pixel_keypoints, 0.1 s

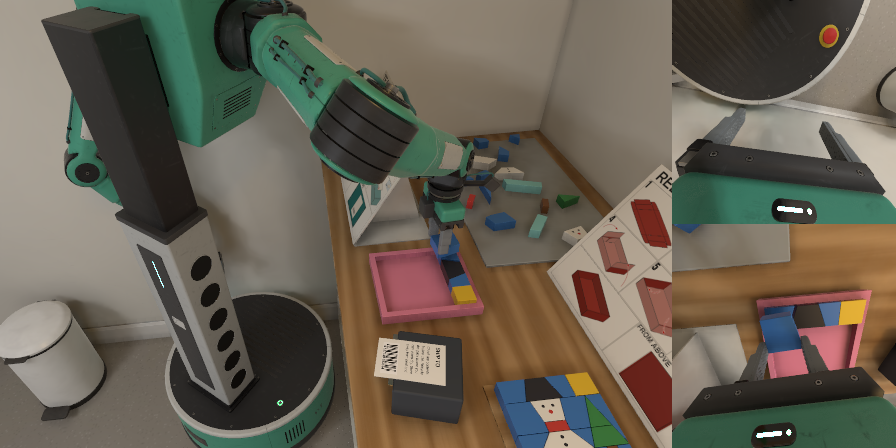R 221 34 967, 5 77 63, 18 62 -77, 49. L -466 174 1597, 5 78 63, -99 11 -6, 110. Base. Camera 1593, -5 -77 -63

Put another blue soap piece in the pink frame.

R592458501584511498591540503 L361534500351574500388568500 B500500500
